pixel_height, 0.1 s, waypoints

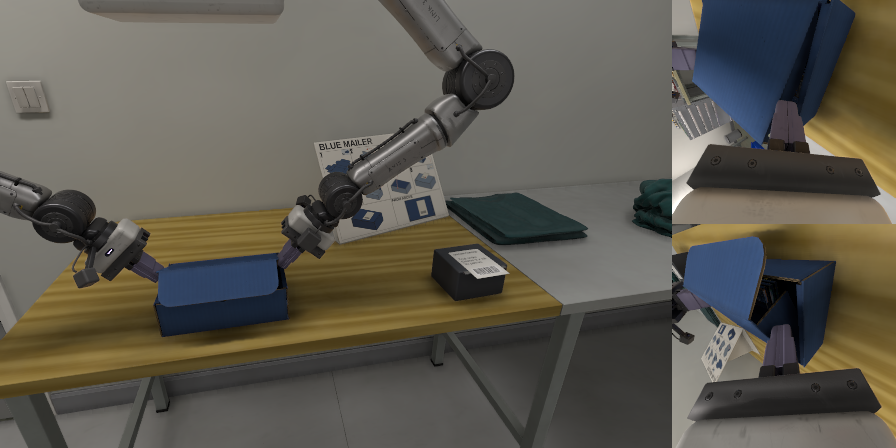R -348 366 618, 63 75 19, -72 66 -21, 0. L -107 367 669, -66 75 -8, 74 66 11, 0. Base. Camera 480, 0 40 92, 100 1 0

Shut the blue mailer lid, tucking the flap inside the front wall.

R147268122500501498504 L289256121499499501505 B500500500
